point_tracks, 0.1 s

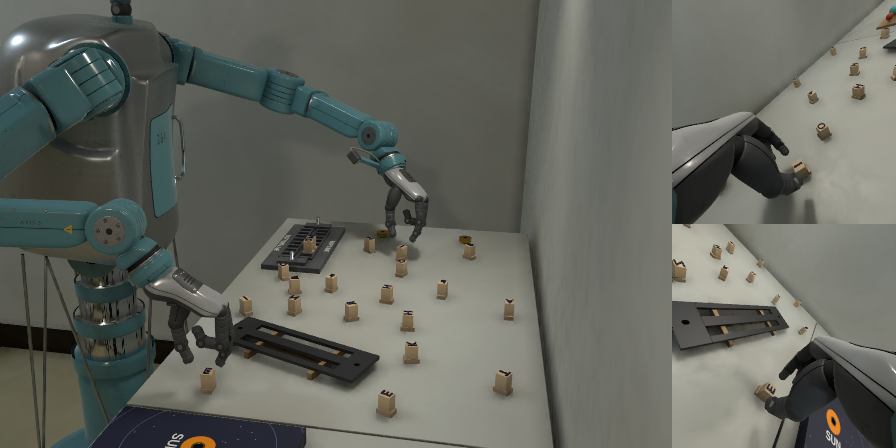R -188 188 1026, 0 95 33, 99 5 -15, 19, tips 15 24 124, 15 71 126, 7 44 74. L 141 20 1515, -14 98 11, -83 -18 53, 19, tips 15 -23 124, 16 -71 125, 6 -44 74. Base. Camera 564, 0 -95 -32
0: (197.9, 277.2, 0.987)
1: (190.0, 353.9, 1.029)
2: (216.1, 356.1, 1.023)
3: (0.015, 0.024, 0.124)
4: (0.015, 0.071, 0.126)
5: (0.007, 0.044, 0.074)
10: (411.0, 176.1, 1.502)
11: (394.1, 231.0, 1.525)
12: (410.3, 234.4, 1.505)
13: (0.015, -0.023, 0.124)
14: (0.016, -0.071, 0.125)
15: (0.006, -0.044, 0.074)
base: (0.000, 0.000, 0.000)

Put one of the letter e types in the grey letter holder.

0: (198.3, 278.5, 0.987)
1: (190.7, 355.1, 1.029)
2: (216.2, 357.2, 1.024)
3: (0.015, 0.025, 0.124)
4: (0.015, 0.067, 0.126)
10: (411.0, 176.2, 1.502)
11: (394.1, 231.1, 1.525)
12: (410.4, 234.5, 1.504)
13: (0.016, -0.024, 0.124)
14: (0.015, -0.070, 0.125)
15: (0.006, -0.044, 0.075)
